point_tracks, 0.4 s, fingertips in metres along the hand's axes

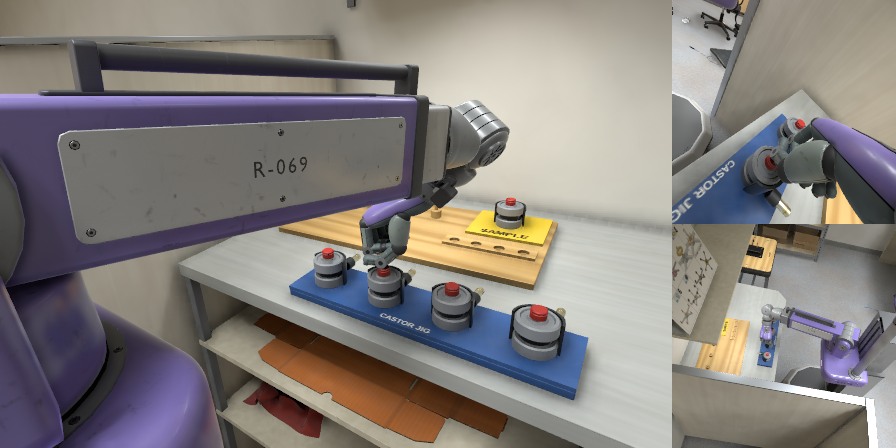R 77 67 610, 6 92 38, -90 -12 43, 0, tips 35 69 96, 18 34 77, 5 29 74, -8 26 69, -19 29 65. Base. Camera 365, -7 -92 -39
0: (384.0, 191.8, 0.564)
1: (391.5, 267.8, 0.606)
2: (379.1, 265.6, 0.614)
3 thumb: (0.035, 0.069, 0.096)
4 index: (0.018, 0.034, 0.077)
5 middle: (0.005, 0.029, 0.074)
6 ring: (-0.008, 0.026, 0.069)
7 little: (-0.019, 0.029, 0.065)
base: (0.000, 0.000, 0.000)

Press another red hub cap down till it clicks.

0: (384.9, 199.5, 0.568)
1: (392.6, 274.2, 0.610)
2: (380.2, 272.0, 0.619)
3 thumb: (0.031, 0.061, 0.106)
4 index: (0.019, 0.033, 0.078)
5 middle: (0.005, 0.029, 0.075)
